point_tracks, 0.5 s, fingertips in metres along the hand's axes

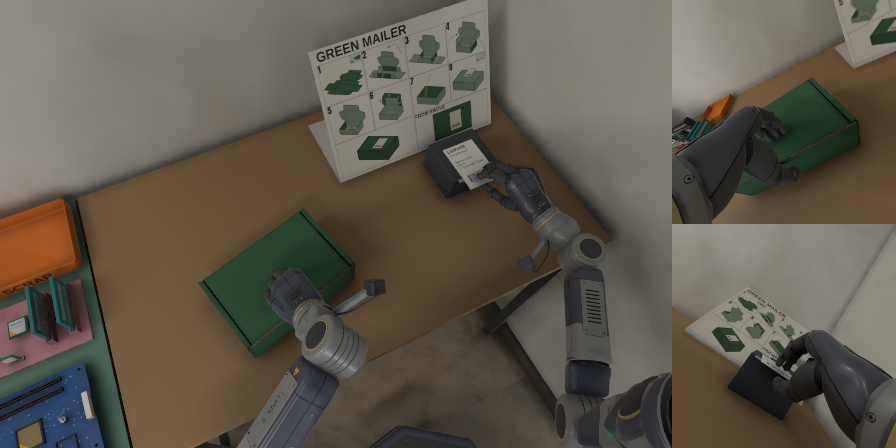R 322 -92 960, -47 -33 82, -32 -79 -51, 16, tips 15 32 124, 24 62 125, 6 63 125, -9 40 66, -22 39 59. L -59 132 830, 2 29 96, 64 73 -23, 58, tips 14 -11 124, 21 -82 126, 4 -85 125, -12 -82 122, -28 -80 110. Base. Camera 883, -1 -47 -88
0: (531.5, 195.9, 0.862)
1: (486.2, 186.9, 0.969)
2: (483.7, 172.9, 0.951)
3 thumb: (0.015, 0.032, 0.124)
4 index: (0.024, 0.062, 0.125)
5 middle: (0.006, 0.063, 0.125)
6 ring: (-0.009, 0.040, 0.066)
7 little: (-0.022, 0.039, 0.059)
10: (296.6, 283.8, 0.715)
11: (316.3, 310.3, 0.821)
12: (290.3, 278.2, 0.839)
13 thumb: (0.014, -0.011, 0.124)
14 index: (0.021, -0.082, 0.126)
15 middle: (0.004, -0.085, 0.125)
16 ring: (-0.012, -0.082, 0.122)
17 little: (-0.028, -0.080, 0.110)
base: (0.000, 0.000, 0.000)

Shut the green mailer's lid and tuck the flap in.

0: (531.3, 195.6, 0.862)
1: (485.9, 185.5, 0.968)
2: (483.8, 173.9, 0.953)
3 thumb: (0.015, 0.034, 0.124)
4 index: (0.024, 0.060, 0.125)
5 middle: (0.006, 0.058, 0.125)
7 little: (-0.021, 0.039, 0.059)
10: (294.7, 279.2, 0.700)
11: (314.7, 306.7, 0.806)
12: (289.1, 274.5, 0.824)
15 middle: (0.004, -0.080, 0.125)
17 little: (-0.028, -0.079, 0.109)
